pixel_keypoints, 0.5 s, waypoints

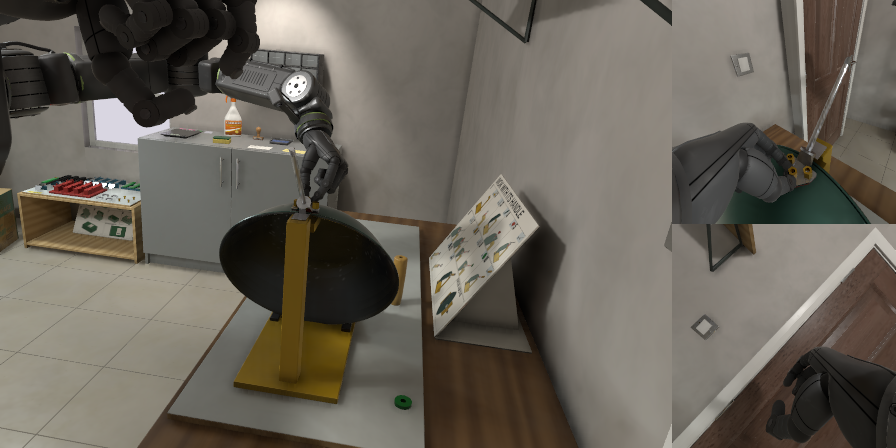R -63 -66 258, 57 80 18, 81 -51 -30, 11, tips 14 23 91, 14 56 92, 5 36 62, -8 34 55, -17 33 50. L -41 -42 790, -36 92 -14, -83 -24 50, 0, tips 10 -30 104, 14 -47 105, 6 -38 53, -8 -35 48, -18 -35 43. Base. Camera 538, 8 -94 -33

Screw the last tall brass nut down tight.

R225081502354339502404279497t500500500i501499500m500500500r500500500l500500499 L490355508466456497481460502t499502500i500497500m500501502r500501500l500502500 B500500500
